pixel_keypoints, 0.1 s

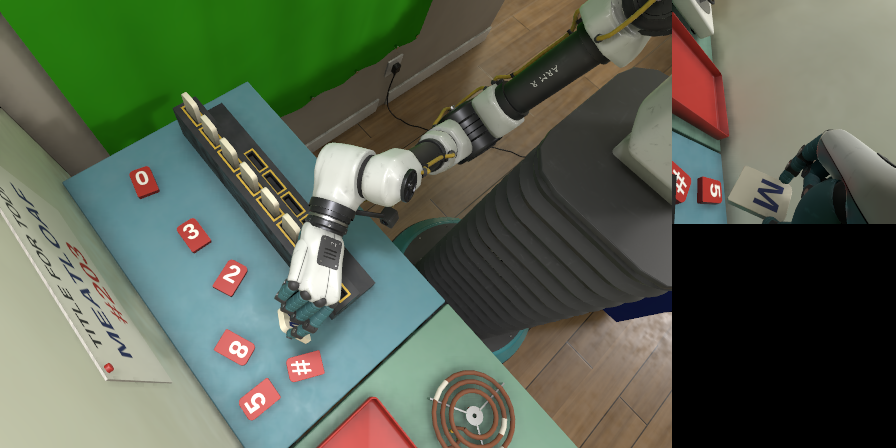R -64 133 580, -58 69 44, 22 65 -73, 22, tips 15 21 124, 15 72 125, 7 45 63, -10 42 56, -22 41 51. Base. Camera 738, 11 -38 -92

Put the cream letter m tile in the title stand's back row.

R543524544482599487489621512t501512498i501489498m500499500r500500500l501500500 B500500500
